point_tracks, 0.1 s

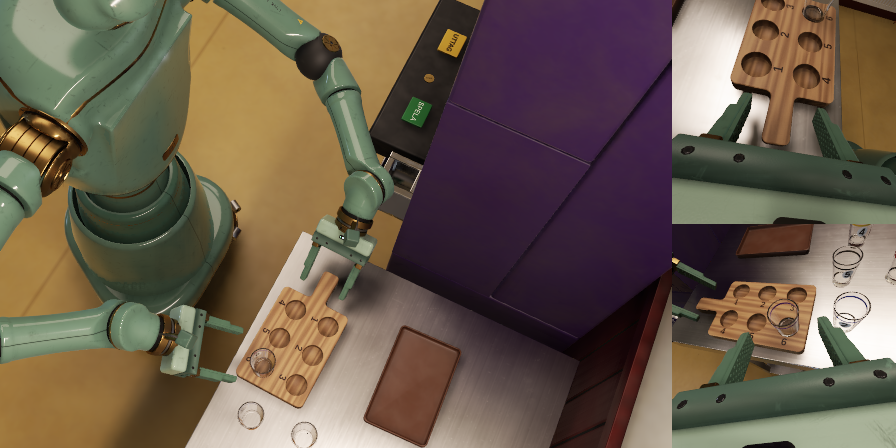R -184 229 1417, 78 31 55, -9 91 -40, 76. L -22 114 1544, -40 87 30, -89 -45 13, 72. Camera 1495, 7 -40 -91
0: (170.0, 336.9, 1.352)
1: (234.4, 326.6, 1.436)
2: (226.8, 379.9, 1.398)
10: (348.8, 228.1, 1.508)
11: (302.5, 271.3, 1.550)
12: (345.1, 293.3, 1.538)

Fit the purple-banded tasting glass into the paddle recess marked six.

0: (158.2, 333.5, 1.337)
1: (223.9, 323.5, 1.421)
2: (215.8, 377.2, 1.383)
10: (344.4, 220.7, 1.491)
11: (297.6, 264.5, 1.533)
12: (340.7, 286.8, 1.521)
